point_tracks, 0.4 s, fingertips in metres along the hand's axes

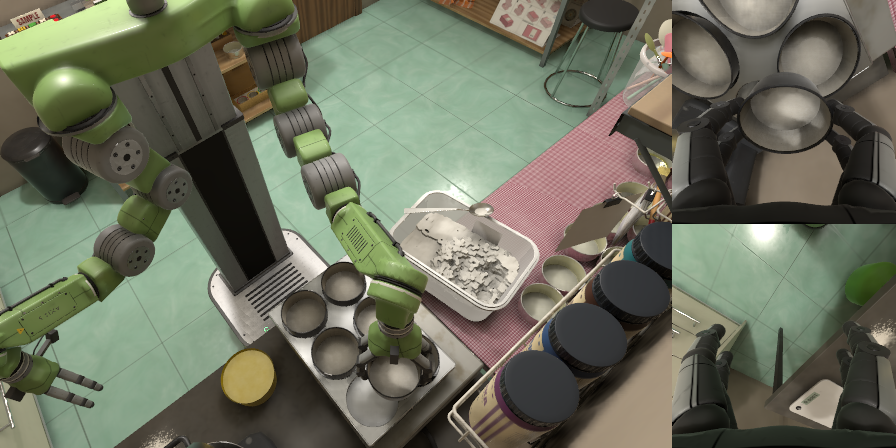R -613 370 950, 9 57 82, 97 15 -21, 126, tips 18 -74 147, 18 74 147, -18 74 147, -18 -74 147. L 110 278 811, 7 73 68, 99 4 -14, 88, tips 19 54 147, 18 -50 147, -18 -53 147, -18 56 146. Base. Camera 1032, -8 -57 -82
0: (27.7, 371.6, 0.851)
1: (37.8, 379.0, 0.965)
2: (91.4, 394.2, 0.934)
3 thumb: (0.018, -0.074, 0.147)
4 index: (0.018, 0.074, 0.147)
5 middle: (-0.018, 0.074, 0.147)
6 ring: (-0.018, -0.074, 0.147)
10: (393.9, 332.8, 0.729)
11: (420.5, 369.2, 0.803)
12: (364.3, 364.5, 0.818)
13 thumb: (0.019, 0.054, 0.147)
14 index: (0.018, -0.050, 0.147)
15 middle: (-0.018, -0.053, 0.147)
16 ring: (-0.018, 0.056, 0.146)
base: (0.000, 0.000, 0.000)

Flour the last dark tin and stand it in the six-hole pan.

0: (28.2, 371.4, 0.851)
1: (38.0, 378.8, 0.965)
2: (91.7, 394.1, 0.934)
10: (394.6, 333.0, 0.729)
11: (417.2, 369.0, 0.805)
12: (368.7, 364.9, 0.817)
13 thumb: (0.018, 0.037, 0.147)
14 index: (0.018, -0.021, 0.144)
15 middle: (-0.018, -0.024, 0.145)
16 ring: (-0.018, 0.023, 0.144)
base: (-0.001, -0.049, 0.000)
